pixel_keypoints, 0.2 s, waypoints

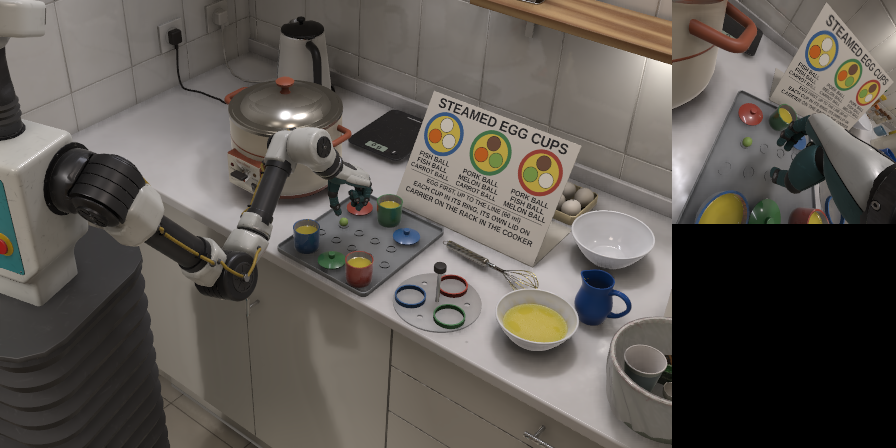R 26 -38 1985, -1 82 58, 83 -32 46, 32, tips 15 23 124, 24 70 125, 7 71 126, -10 41 65, -22 39 60. Base. Camera 1236, 0 -81 -59

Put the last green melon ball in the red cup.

R509393520499467518518453521t499499500i500500500m500501500r500499500l500500499 B500500500
